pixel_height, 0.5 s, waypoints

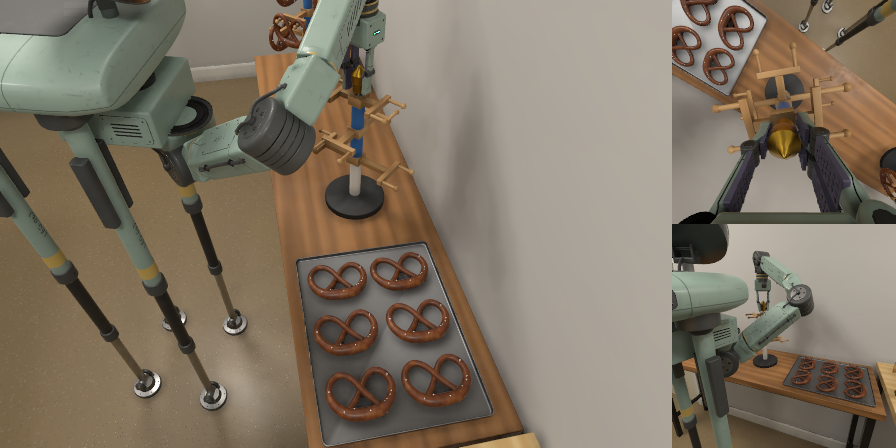R 47 525 871, 1 100 0, -68 1 73, 31. Base. Camera 871, 0 74 67, 100 0 0

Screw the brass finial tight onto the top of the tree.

R358083340501512500491 B500500500
